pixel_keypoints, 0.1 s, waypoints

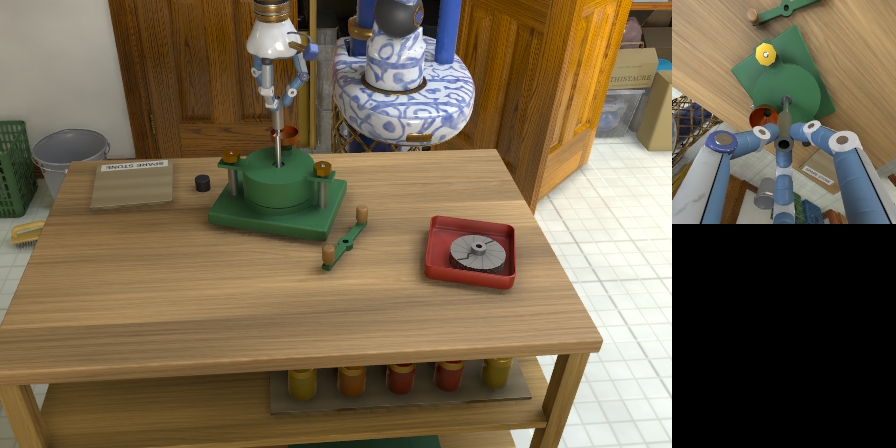R -104 -217 1192, 0 80 60, -96 17 -22, 14, tips 0 -14 146, 13 7 146, -13 8 146. Base. Camera 761, 2 -81 -59

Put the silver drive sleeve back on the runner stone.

R438240514447334512435337514t500511495i486494493m516490490 B500500500
